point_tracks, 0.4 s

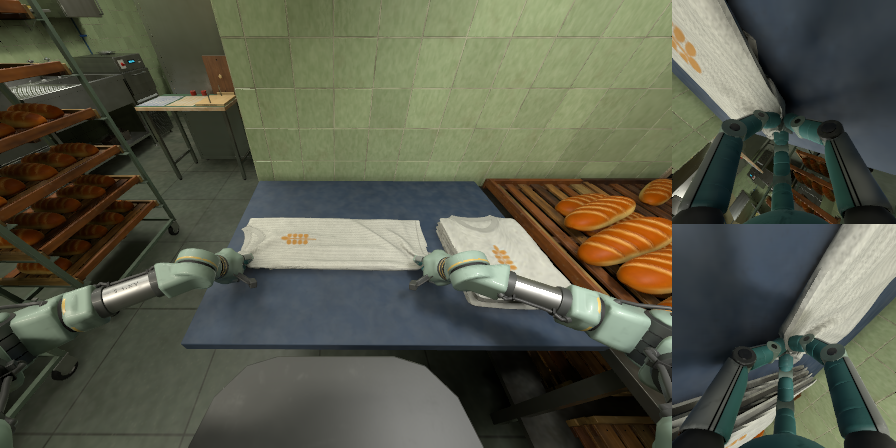R 278 131 703, -1 13 99, 0 -99 13, 4, tips 0 -4 147, 11 7 147, -10 8 147. L -295 127 706, 0 13 99, 1 99 -13, 4, tips 0 8 146, 10 -7 145, -6 -7 146. Base. Head 0 42. Camera 596, 0 -74 -67
0: (441.9, 267.1, 0.584)
1: (423.8, 268.5, 0.702)
2: (423.4, 260.8, 0.705)
3: (0.000, -0.004, 0.147)
4: (0.011, 0.007, 0.147)
5: (-0.010, 0.008, 0.147)
10: (222.3, 265.3, 0.587)
11: (241.1, 267.0, 0.705)
12: (241.5, 259.4, 0.708)
13: (0.000, 0.008, 0.146)
14: (0.010, -0.007, 0.145)
15: (-0.006, -0.007, 0.146)
base: (0.000, 0.000, 0.000)
head: (0.000, 0.735)

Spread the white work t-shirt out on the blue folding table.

0: (442.8, 266.6, 0.581)
1: (424.8, 272.9, 0.697)
2: (423.8, 255.6, 0.704)
3: (0.000, -0.029, 0.146)
4: (0.025, 0.015, 0.146)
5: (-0.025, 0.014, 0.146)
10: (221.9, 264.9, 0.585)
11: (240.5, 271.6, 0.700)
12: (241.4, 254.1, 0.707)
13: (0.000, 0.029, 0.146)
14: (0.025, -0.015, 0.147)
15: (-0.025, -0.015, 0.146)
